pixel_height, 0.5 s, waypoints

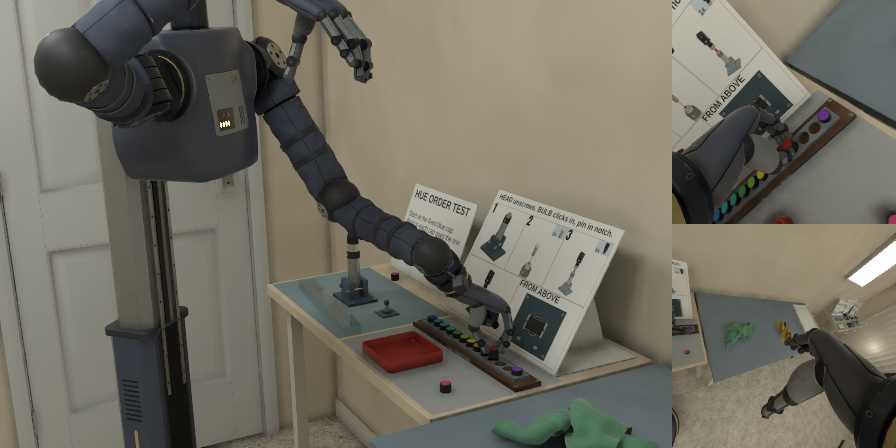R -18 101 1239, 0 100 0, 92 0 -39, 96, tips 15 -12 123, 21 106 124, 4 106 125, -13 107 122, -28 104 102. L 271 663 1551, 4 100 1, -98 4 -21, 12, tips 16 -36 123, 23 -64 125, 5 -62 124, -10 -43 56, -22 -42 51. Base. Camera 705, -1 25 97, 100 4 0

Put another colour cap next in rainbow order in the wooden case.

R326072604 L490350034500500500489t503476489i498515495m500511495r500500500l501501501 B500500500
